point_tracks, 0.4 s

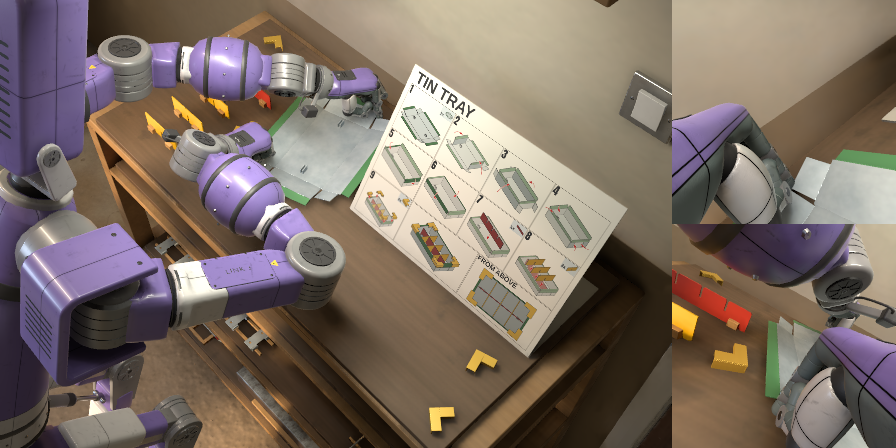R -160 -127 1534, 7 35 93, 70 -69 21, 0, tips 21 44 80, 17 48 125, 6 44 74, -10 40 66. L 82 -221 1602, 42 52 74, -84 53 11, 0, tips 21 -44 80, 17 -50 125, 6 -44 74, -10 -40 66. Base. Camera 1184, -1 -60 -80
0: (241.1, 128.6, 1.422)
1: (248.6, 160.8, 1.532)
2: (256.0, 153.8, 1.536)
3: (0.021, 0.044, 0.080)
4: (0.017, 0.048, 0.125)
5: (0.006, 0.044, 0.074)
6: (-0.010, 0.040, 0.066)
10: (351.6, 74.4, 1.513)
11: (371.3, 116.2, 1.603)
12: (379.7, 110.9, 1.601)
13: (0.021, -0.044, 0.080)
14: (0.017, -0.050, 0.125)
15: (0.006, -0.044, 0.074)
16: (-0.010, -0.040, 0.066)
base: (0.000, 0.000, 0.000)

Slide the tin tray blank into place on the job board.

0: (241.7, 128.5, 1.422)
1: (249.3, 160.7, 1.532)
2: (256.7, 153.8, 1.536)
3: (0.022, 0.044, 0.081)
4: (0.015, 0.055, 0.127)
5: (0.006, 0.043, 0.074)
10: (351.5, 75.0, 1.513)
11: (371.0, 117.1, 1.603)
12: (379.5, 111.8, 1.601)
13: (0.021, -0.045, 0.080)
14: (0.018, -0.045, 0.123)
15: (0.006, -0.044, 0.075)
base: (-0.002, 0.000, 0.000)
